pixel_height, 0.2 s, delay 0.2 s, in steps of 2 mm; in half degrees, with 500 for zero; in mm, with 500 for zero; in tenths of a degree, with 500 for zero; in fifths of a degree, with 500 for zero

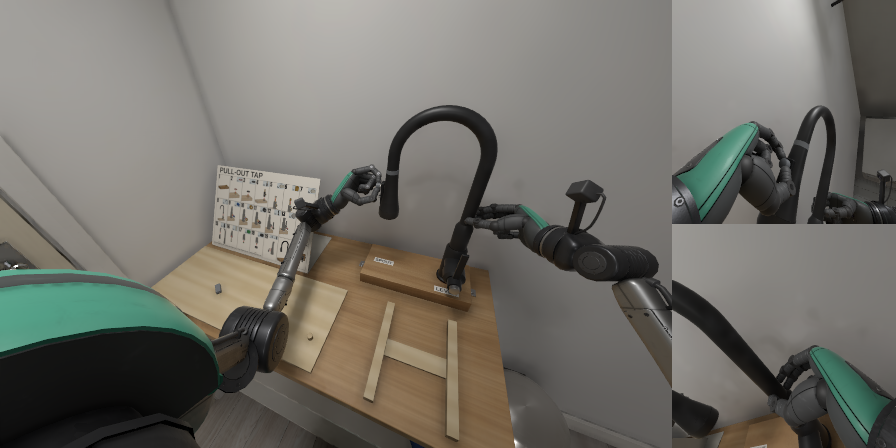R 298 307 417, -68 40 61, 67 -1 75, 18, tips 21 29 124, 23 63 125, 6 61 124, -10 41 61, -22 40 55. L 102 256 504, 91 -8 -40, -24 71 -67, 2, tips 18 -34 106, 19 -58 107, 6 -45 63, -10 -43 56, -22 -42 51. Base. Head 32 31. Camera 1339, -3 59 81, 100 5 0

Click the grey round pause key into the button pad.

R471218516500500500485t504518494i499491497m500494498r500500501l500500500 L382186541500500500498t501490496i501509496m500500500r500500500l500500500 B500500500
